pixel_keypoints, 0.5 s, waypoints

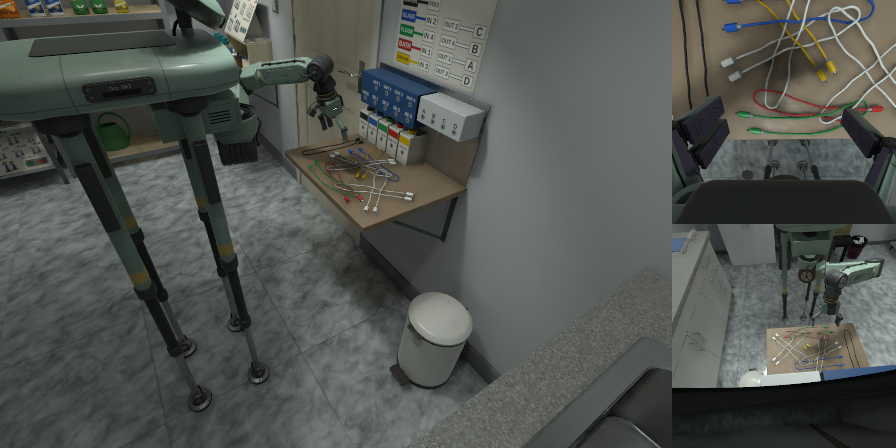R 2 -328 1254, 21 66 72, 50 55 -66, 120. Base. Camera 1495, 2 -78 -63

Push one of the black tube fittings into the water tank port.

R497317542498354525510367556
